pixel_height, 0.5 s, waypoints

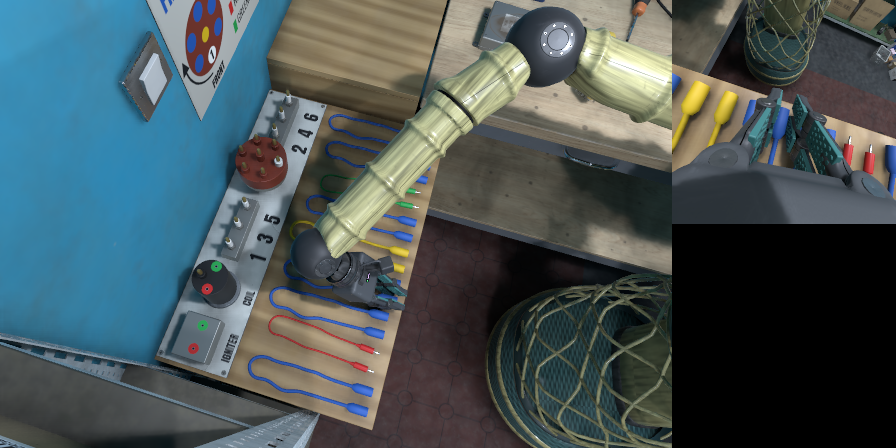R 127 921 196, 64 75 -16, -24 -1 -97, 17. Camera 953, 2 93 36, 100 -2 0

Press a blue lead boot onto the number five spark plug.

R378274089513505547483
